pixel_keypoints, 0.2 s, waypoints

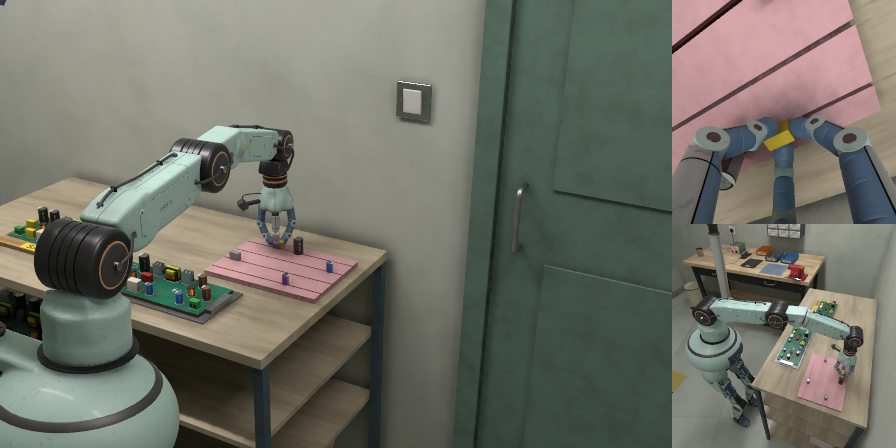R -147 41 2110, 0 92 39, -4 -39 92, 13, tips 0 -15 147, 13 7 147, -13 7 147. Base. Camera 918, 1 -92 -40

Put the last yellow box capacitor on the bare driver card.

R439456500440525503440521497t500507496i489494494m510494494
